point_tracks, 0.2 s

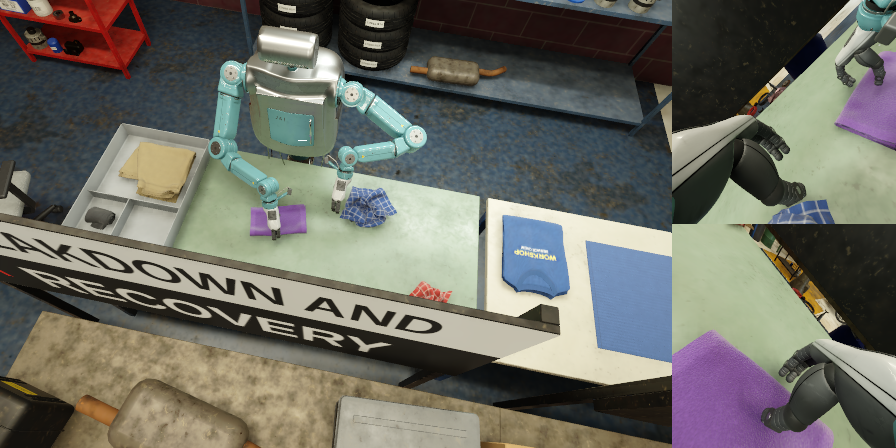R -259 22 1724, -6 38 92, 10 92 -38, 51, tips 15 14 124, 21 80 125, 4 81 125. L 3 -87 1673, -5 46 88, 18 -87 47, 46, tips 15 -16 124, 21 -77 125, 4 -77 125. Base. Camera 1585, 5 -46 -89
0: (273.4, 217.1, 1.613)
1: (275.5, 220.5, 1.737)
2: (276.1, 235.6, 1.711)
3: (0.015, 0.014, 0.124)
4: (0.021, 0.080, 0.125)
5: (0.004, 0.081, 0.125)
10: (337.3, 187.0, 1.567)
11: (337.1, 195.9, 1.688)
12: (334.3, 209.0, 1.657)
13: (0.015, -0.016, 0.124)
14: (0.021, -0.077, 0.125)
15: (0.004, -0.077, 0.125)
base: (0.000, 0.000, 0.000)

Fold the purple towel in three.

0: (273.5, 217.7, 1.616)
1: (275.6, 221.0, 1.740)
2: (276.3, 236.2, 1.713)
3: (0.015, 0.013, 0.124)
14: (0.021, -0.078, 0.125)
15: (0.004, -0.076, 0.125)
